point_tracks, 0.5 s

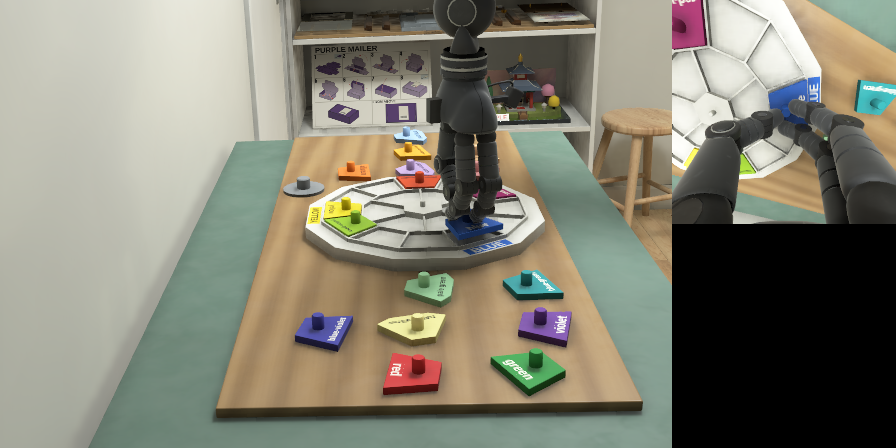R 170 -24 1246, 4 93 36, 31 33 -89, 0, tips 0 -12 175, 15 15 178, -15 2 174. Base. Camera 510, -4 -93 -36
0: (462.2, 118.6, 1.203)
1: (458.0, 202.9, 1.255)
2: (464.4, 207.5, 1.237)
3: (0.000, -0.012, 0.175)
4: (0.015, 0.015, 0.178)
5: (-0.015, 0.002, 0.174)
base: (0.000, 0.000, 0.000)

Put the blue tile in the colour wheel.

0: (462.6, 127.5, 1.209)
1: (458.0, 210.8, 1.262)
2: (464.4, 215.7, 1.244)
3: (0.000, -0.002, 0.171)
4: (0.015, 0.002, 0.173)
5: (-0.015, 0.001, 0.174)
